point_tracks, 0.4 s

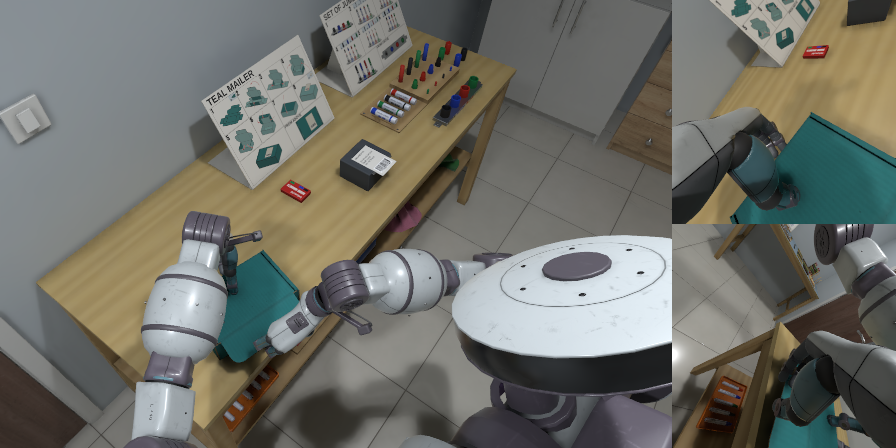R -125 262 1155, -29 29 91, -78 48 -40, 29, tips 20 33 153, 30 83 154, 5 83 154. L -261 130 1236, 7 81 58, 30 54 -79, 60, tips 22 -16 153, 30 -97 155, 6 -96 154. Base. Camera 1920, 2 -62 -79
0: (291.8, 331.3, 1.045)
1: (289.5, 330.0, 1.165)
2: (271.9, 342.2, 1.145)
3: (0.020, 0.033, 0.153)
4: (0.030, 0.083, 0.154)
5: (0.005, 0.083, 0.154)
10: (219.8, 237.0, 1.166)
11: (232.0, 285.7, 1.205)
12: (227.7, 265.5, 1.268)
13: (0.022, -0.016, 0.153)
14: (0.030, -0.097, 0.155)
15: (0.006, -0.096, 0.154)
base: (0.000, 0.000, 0.000)

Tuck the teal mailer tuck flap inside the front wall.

0: (290.9, 338.3, 1.082)
1: (288.7, 336.4, 1.202)
2: (271.4, 348.5, 1.181)
3: (0.021, 0.032, 0.153)
4: (0.029, 0.083, 0.154)
5: (0.006, 0.084, 0.155)
10: (219.9, 238.0, 1.170)
11: (232.1, 286.8, 1.208)
12: (227.7, 265.9, 1.273)
13: (0.021, -0.017, 0.153)
14: (0.030, -0.101, 0.155)
15: (0.006, -0.100, 0.154)
